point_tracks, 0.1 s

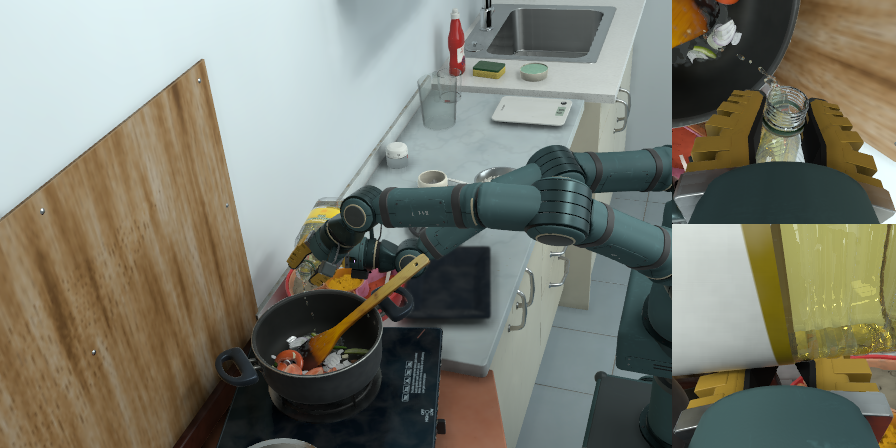R -33 53 1806, -98 -10 17, 19 -44 88, 0. L -56 84 1611, -55 57 62, -78 -61 -13, 29. Camera 1212, -12 -83 -55
0: (375.1, 253.6, 1.786)
1: (318.7, 249.9, 1.798)
2: (320.7, 245.6, 1.815)
10: (340.2, 231.8, 1.537)
11: (295.6, 259.2, 1.608)
12: (315.7, 274.7, 1.614)

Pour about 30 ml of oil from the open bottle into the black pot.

0: (375.3, 252.9, 1.785)
1: (318.8, 249.2, 1.796)
2: (320.8, 244.9, 1.814)
10: (340.6, 231.0, 1.537)
11: (297.9, 260.0, 1.609)
12: (314.2, 272.6, 1.614)
